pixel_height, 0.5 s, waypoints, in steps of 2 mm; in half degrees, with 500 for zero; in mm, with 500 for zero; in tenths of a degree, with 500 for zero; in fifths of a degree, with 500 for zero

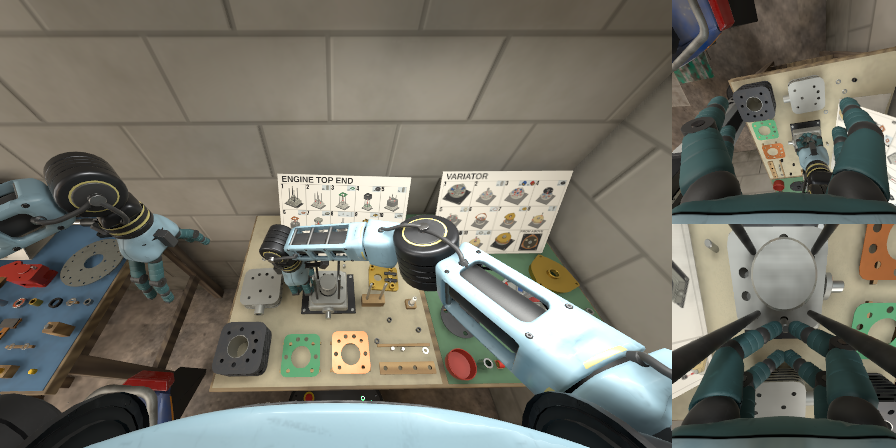R -86 634 271, 18 98 0, 2 -1 -100, 5, tips 19 -9 131, 19 12 131, -19 6 131, -19 -6 131. L -325 420 222, 0 100 0, 18 0 98, 112, tips 19 66 131, 19 -66 131, -19 -66 131, -19 66 131. Base. Head 0 52. Camera 1526, 0 79 62, 100 0 0

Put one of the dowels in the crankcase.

R307285440499500500495t500506498i500491496m500492496r500508496 L178264553500500500500
